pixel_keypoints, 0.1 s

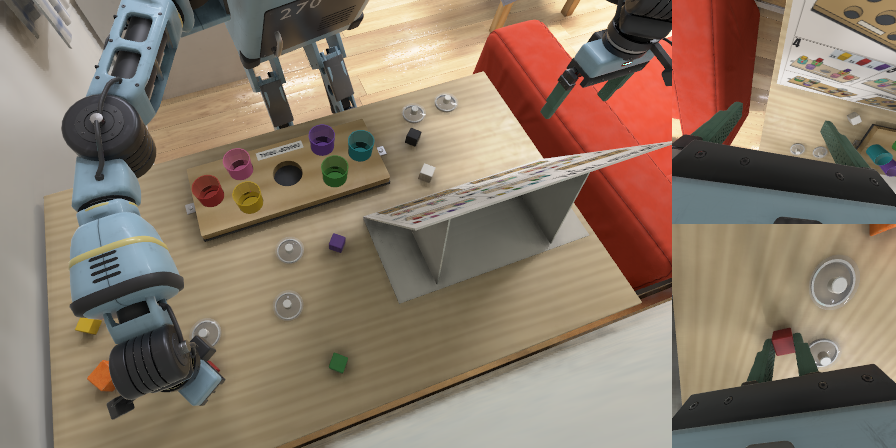R -225 251 661, 0 41 91, -78 -57 26, 26. L 431 -219 688, 0 41 91, -94 31 -14, 110. Base. Camera 732, -1 -41 -91

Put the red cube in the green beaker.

R342710497372722502365711492 L784232500 B500500500
